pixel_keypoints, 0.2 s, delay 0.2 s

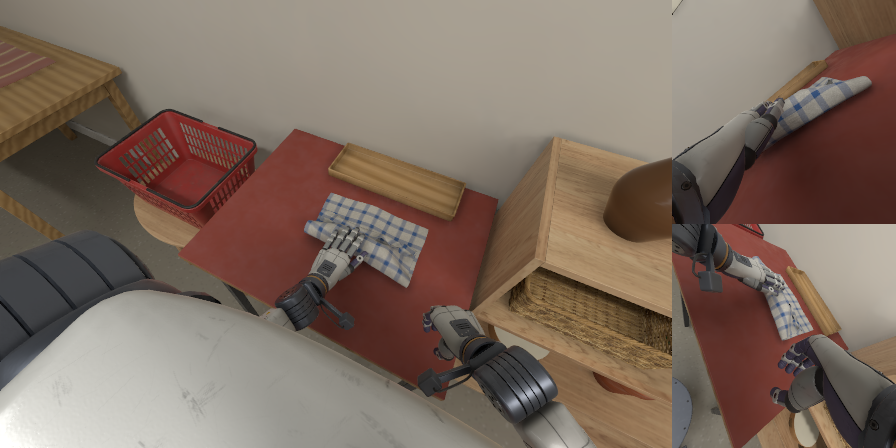R 200 233 601, 0 57 82, -15 -81 56, 31, tips 15 24 124, 21 70 125, 4 70 125, -12 70 121, -28 71 109. L 22 118 795, 22 18 96, -44 90 -7, 30, tips 55 -104 74, 27 -143 97, 5 -153 102, -18 -145 97, -40 -123 85. Base. Head 30 56. Camera 729, 0 -57 -82

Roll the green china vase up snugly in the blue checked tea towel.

R616643500t500500500i500501500m500500500l500500500 L504547541510561536516541535t500500500i500500500m500500500r500500500l500501500 B500500500 E499500
